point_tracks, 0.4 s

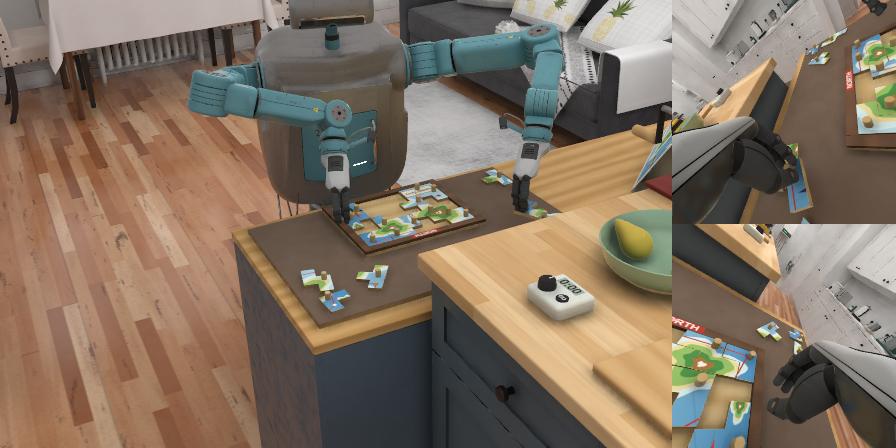R 17 -20 1919, 9 89 45, -9 45 -89, 18, tips 15 30 125, 23 63 125, 6 63 125. L 417 -47 1901, 7 88 47, 36 -46 81, 4, tips 15 -37 124, 24 -55 125, 6 -57 125. Base. Camera 968, -6 -88 -48
0: (338.0, 165.0, 1.866)
1: (343.2, 210.4, 1.936)
2: (341.9, 217.8, 1.903)
3: (0.015, 0.030, 0.125)
4: (0.023, 0.063, 0.125)
5: (0.006, 0.063, 0.125)
10: (523.8, 152.4, 1.844)
11: (522.9, 199.4, 1.910)
12: (520.9, 204.1, 1.891)
13: (0.015, -0.037, 0.124)
14: (0.024, -0.055, 0.125)
15: (0.006, -0.057, 0.125)
base: (0.000, 0.000, 0.000)

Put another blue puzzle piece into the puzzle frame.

0: (330.3, 179.9, 1.803)
1: (331.1, 226.2, 1.875)
2: (339.1, 232.9, 1.845)
3: (0.015, 0.030, 0.124)
10: (473.4, 150.0, 1.871)
11: (471.7, 196.6, 1.937)
12: (472.8, 200.6, 1.919)
13: (0.015, -0.041, 0.123)
14: (0.023, -0.054, 0.125)
15: (0.006, -0.055, 0.125)
